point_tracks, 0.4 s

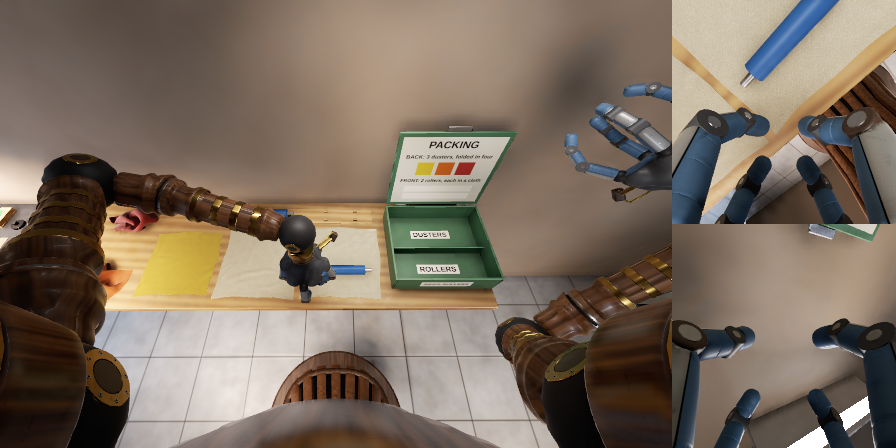R 541 -215 525, -54 -76 36, -64 10 -76, 90, tips 0 -55 179, 54 0 179, 0 54 179, -54 0 179. L -84 177 799, 0 55 83, 100 0 0, 50, tips 0 35 179, 35 0 179, 0 -34 179, -34 0 179. Base. Head 0 56. Camera 873, 0 -56 -83
0: (660.1, 156.8, 0.482)
1: (598.2, 122.4, 0.566)
2: (605.8, 111.0, 0.483)
3: (0.000, -0.055, 0.179)
4: (0.054, 0.000, 0.179)
5: (0.000, 0.054, 0.179)
6: (-0.054, 0.000, 0.179)
10: (303.8, 263.9, 0.700)
11: (319.0, 280.4, 0.799)
12: (296.5, 280.3, 0.800)
13: (0.000, 0.035, 0.179)
14: (0.035, 0.000, 0.179)
15: (0.000, -0.034, 0.179)
16: (-0.034, 0.000, 0.179)
base: (0.000, 0.000, 0.000)
head: (-0.001, 0.978)

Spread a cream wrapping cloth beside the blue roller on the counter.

0: (633.9, 185.6, 0.517)
1: (572.4, 153.7, 0.606)
2: (574.7, 151.3, 0.524)
10: (303.7, 263.9, 0.700)
11: (319.0, 280.4, 0.799)
12: (296.4, 280.3, 0.800)
14: (0.034, 0.000, 0.179)
15: (0.000, -0.035, 0.179)
16: (-0.035, 0.000, 0.179)
